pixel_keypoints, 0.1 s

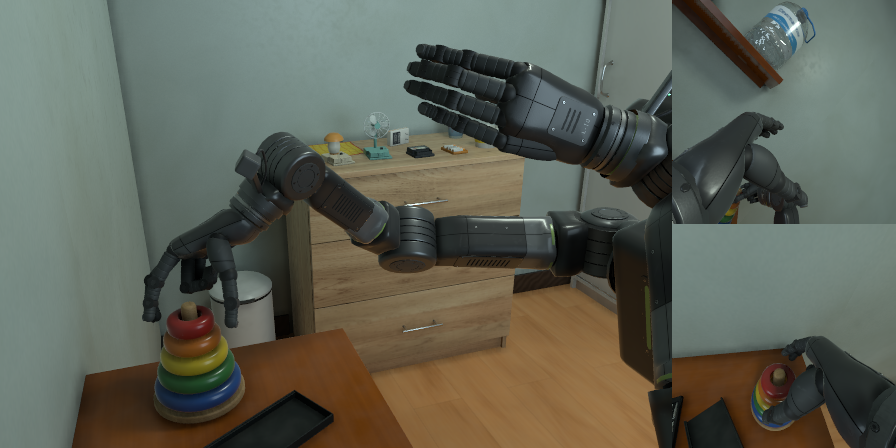R -178 111 704, -7 98 -16, -98 -4 19, 88, tips 15 -5 124, 24 99 125, 7 99 125, -10 41 63, -22 39 58. L 121 -145 567, -68 -35 65, 66 10 75, 96, tips 15 12 123, 21 -106 124, 4 -106 125, -13 -107 122, -28 -104 102. Camera 466, -3 -93 -36

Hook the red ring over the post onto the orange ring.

R370469501402616501318605501t500500500i500500500m500500500r500500501l500500501 L734319500647305500589253500
